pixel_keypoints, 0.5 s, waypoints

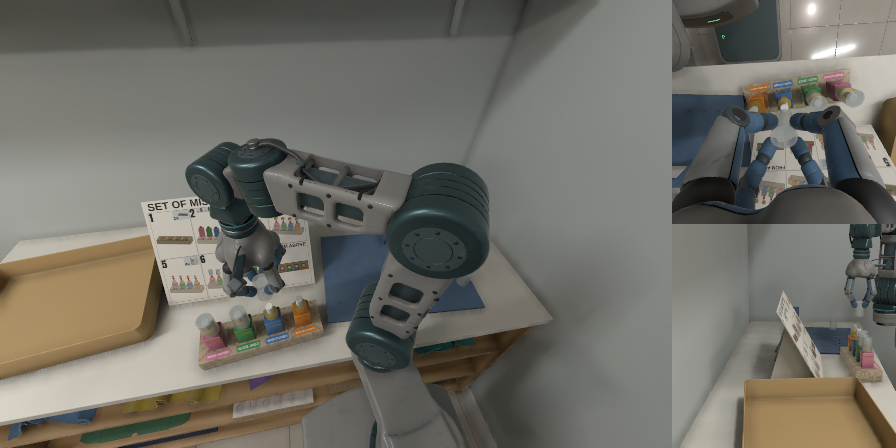R -155 119 561, 1 72 70, -79 -42 45, 29, tips 0 -24 156, 24 0 157, 0 25 157, -25 0 156. Base. Camera 715, 0 -72 -70

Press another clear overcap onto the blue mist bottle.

R415544548432604548422591534t500511495i481500490m500481491r519500491 B500500500
